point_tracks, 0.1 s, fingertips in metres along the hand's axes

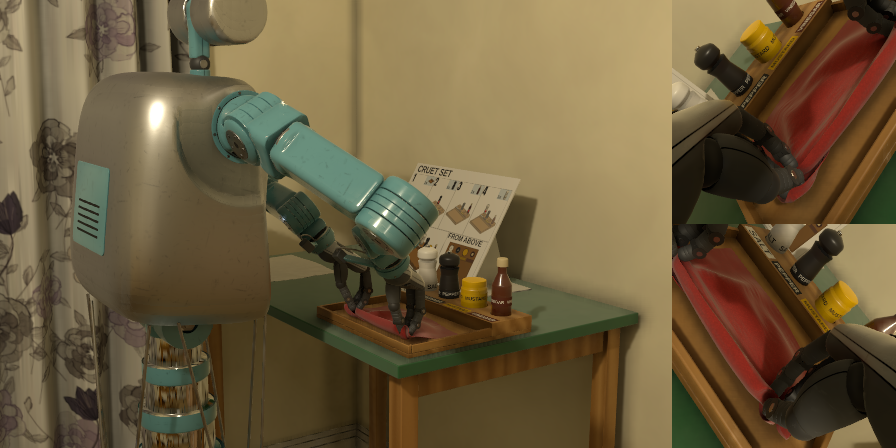R 129 194 1654, 0 99 17, 66 -13 74, 0, tips 18 43 122, 21 61 123, 4 49 125. L 32 167 1818, 1 98 17, -97 5 -23, 0, tips 20 -49 123, 21 -63 124, 5 -45 124. Base. Camera 1294, -1 -98 -17
0: (404.4, 263.7, 1.634)
1: (400.6, 327.3, 1.647)
2: (407.0, 325.0, 1.662)
3 thumb: (0.018, 0.043, 0.122)
4 index: (0.021, 0.061, 0.123)
5 middle: (0.004, 0.049, 0.125)
10: (349.9, 246.8, 1.797)
11: (345.7, 304.1, 1.815)
12: (355.1, 303.4, 1.820)
13 thumb: (0.020, -0.049, 0.123)
14 index: (0.021, -0.063, 0.124)
15 middle: (0.005, -0.045, 0.124)
base: (0.000, 0.000, 0.000)

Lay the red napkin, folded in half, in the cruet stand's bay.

0: (403.1, 265.4, 1.633)
1: (399.4, 329.1, 1.646)
2: (405.8, 326.8, 1.661)
3 thumb: (0.017, 0.051, 0.119)
4 index: (0.021, 0.057, 0.122)
5 middle: (0.005, 0.042, 0.122)
10: (348.9, 248.2, 1.796)
11: (344.5, 305.5, 1.814)
12: (353.9, 304.8, 1.819)
13 thumb: (0.017, -0.059, 0.118)
14 index: (0.021, -0.058, 0.123)
15 middle: (0.004, -0.042, 0.123)
